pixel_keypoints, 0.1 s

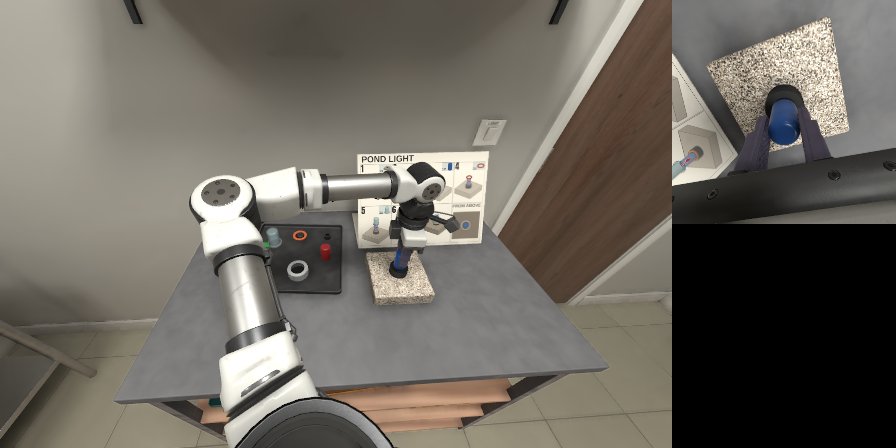R 173 87 604, 0 76 65, -5 65 -76, 30. Base. Head -12 40. Camera 557, 0 -77 -64

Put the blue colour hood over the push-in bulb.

R574496500562533511567563488 B500500500 E501500
